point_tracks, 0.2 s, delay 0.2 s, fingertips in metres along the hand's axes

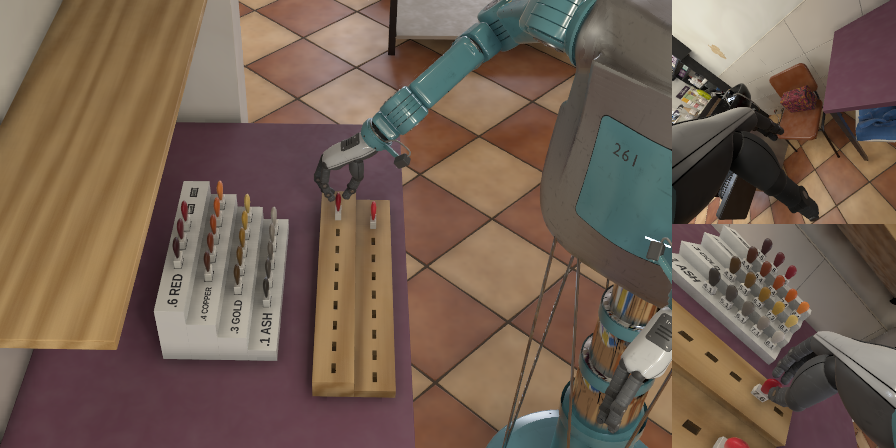R 6 -61 1771, -7 73 68, -100 -7 -3, 13, tips 15 33 124, 24 61 125, 6 62 125. L 394 225 1205, 0 74 67, 72 -47 51, 96, tips 15 12 123, 21 -106 124, 4 -106 125. Base. Camera 1247, 0 -74 -67
0: (342.6, 143.2, 1.690)
1: (346.5, 192.6, 1.772)
2: (329.3, 191.4, 1.771)
3 thumb: (0.015, 0.033, 0.124)
4 index: (0.024, 0.061, 0.125)
5 middle: (0.006, 0.062, 0.125)
10: (652.8, 332.8, 1.125)
11: (655.3, 368.4, 1.235)
12: (606.7, 417.4, 1.176)
13 thumb: (0.015, 0.012, 0.123)
14 index: (0.021, -0.106, 0.124)
15 middle: (0.004, -0.106, 0.125)
base: (0.000, 0.000, 0.000)

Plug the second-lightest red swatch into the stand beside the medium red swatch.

0: (342.6, 146.6, 1.695)
1: (343.0, 195.4, 1.777)
2: (332.8, 194.7, 1.776)
3 thumb: (0.015, 0.034, 0.124)
4 index: (0.024, 0.057, 0.126)
5 middle: (0.006, 0.054, 0.125)
10: (652.9, 332.8, 1.124)
11: (655.4, 368.4, 1.235)
12: (606.8, 417.4, 1.176)
